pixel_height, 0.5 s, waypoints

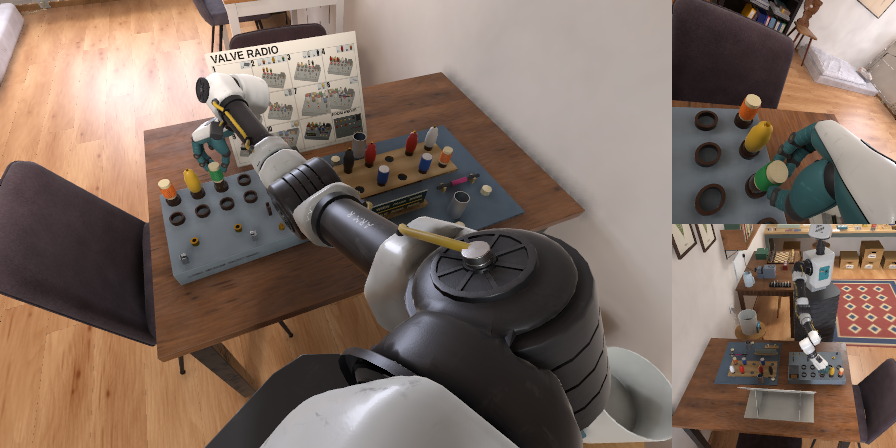R -283 577 594, -5 99 -11, -96 -2 28, 19, tips 16 27 124, 24 65 126, 6 58 124, -10 43 56, -22 42 50. Base. Head -49 53. Camera 698, 2 81 59, 100 -2 0

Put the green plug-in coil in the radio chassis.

R216167114500500500485t504518495i497486496m500497498r500500500l500500500 E500500
